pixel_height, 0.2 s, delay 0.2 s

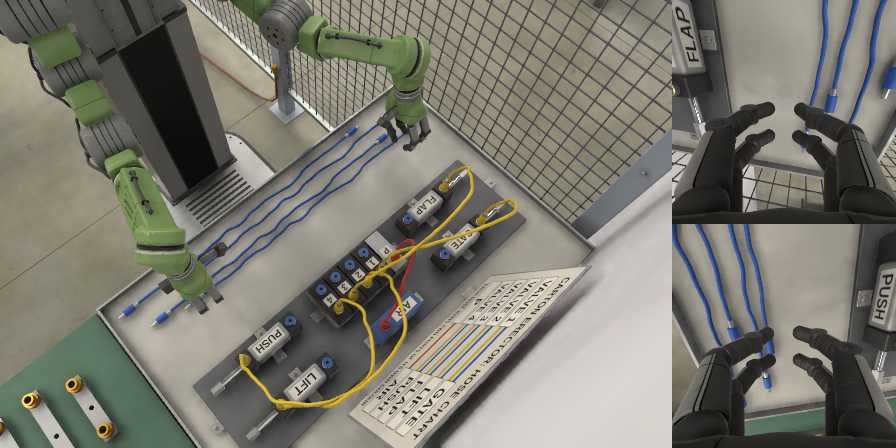R -261 1090 319, 9 100 -4, 60 -8 -79, 20, tips 18 -18 146, 18 18 146, -18 18 146, -18 -18 147. L 185 1091 710, 11 99 -12, -69 16 71, 21, tips 18 18 147, 18 -18 146, -18 -18 147, -18 18 146. Base. Camera 1159, 1 91 40, 100 -1 0

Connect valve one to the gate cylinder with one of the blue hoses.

R200287058506490508501t500500500i500500500m500501500r500500500 L408122057512502514501t500500501i500499500m500499500r500501500 B500500500
